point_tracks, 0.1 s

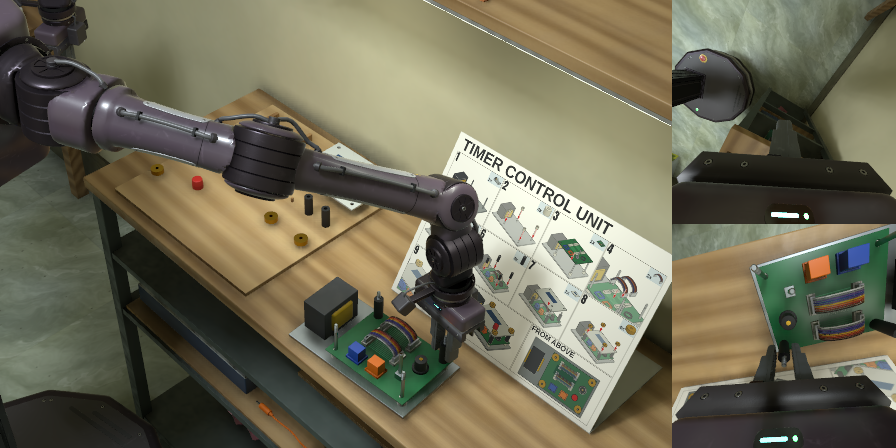R 170 193 1666, 0 75 66, -60 -53 60, 22. L -524 -300 2100, 0 75 66, 35 -62 70, 0. Base. Camera 1307, 0 -75 -66
0: (449.2, 292.3, 1.587)
1: (452.8, 354.5, 1.654)
2: (435.2, 338.6, 1.679)
10: (58.3, 17.6, 2.021)
11: (71.6, 68.4, 2.107)
12: (66.3, 73.7, 2.093)
base: (0.000, 0.000, 0.000)

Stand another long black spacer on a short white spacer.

0: (449.6, 286.3, 1.579)
1: (454.9, 350.6, 1.643)
2: (433.9, 331.7, 1.673)
10: (58.1, 17.6, 2.020)
11: (71.5, 68.4, 2.107)
12: (66.1, 73.7, 2.093)
